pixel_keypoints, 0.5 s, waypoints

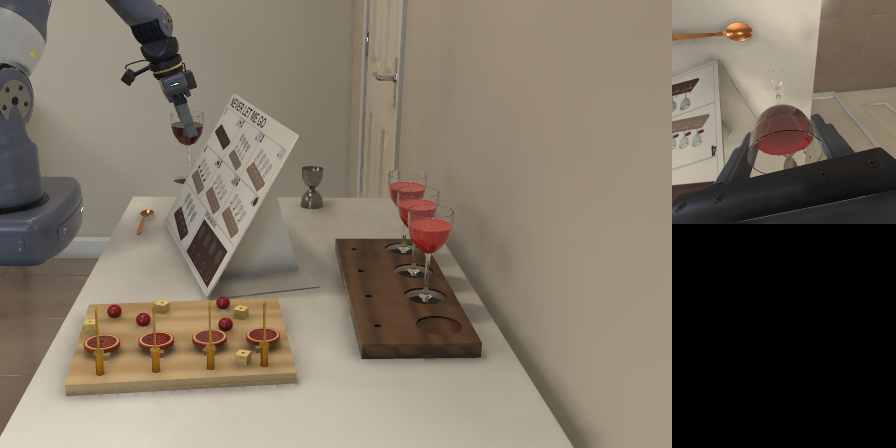R -314 -207 1738, 26 88 40, -31 -31 90, 68. Base. Camera 1348, 3 -95 -31

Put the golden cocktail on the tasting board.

R324182412345276412345268410 B500500500
